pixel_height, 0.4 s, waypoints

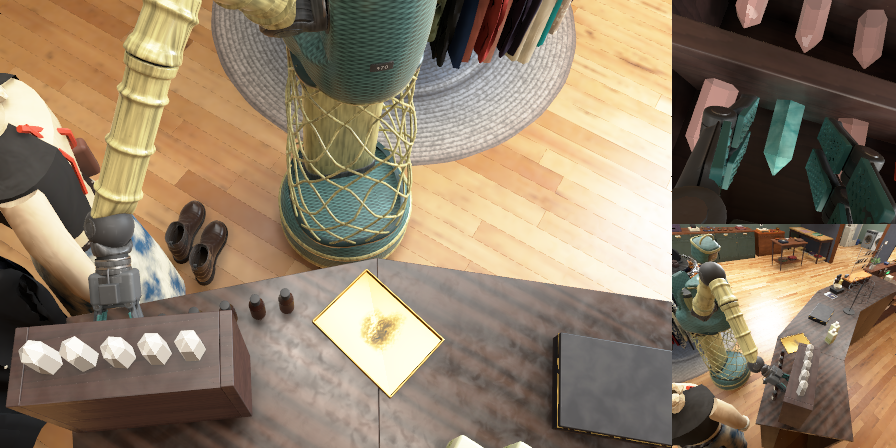R -365 1148 284, 8 49 -87, 100 -1 9, 54. Camera 1351, 3 90 43, 100 -3 0

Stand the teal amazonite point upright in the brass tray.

R122375195500500500500
